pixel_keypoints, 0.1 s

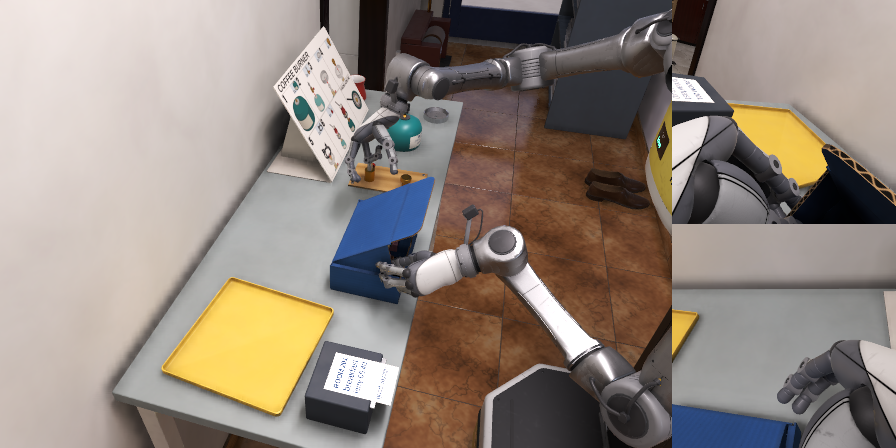R 86 -119 1237, 12 99 -4, -84 13 52, 80, tips 11 2 134, 26 99 135, 7 99 135, -11 43 71. L 105 88 1093, -64 0 76, 67 -48 56, 1, tips 17 -42 134, 27 -61 137, 7 -57 135, -11 -47 60. Base. Camera 875, 0 -76 -65

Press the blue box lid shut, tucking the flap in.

R514360493546425496511443490t500500500i500500500m500500500r500500500 L596569501552560500548566503t499486495i498509497m500503498r500501500 B500500500
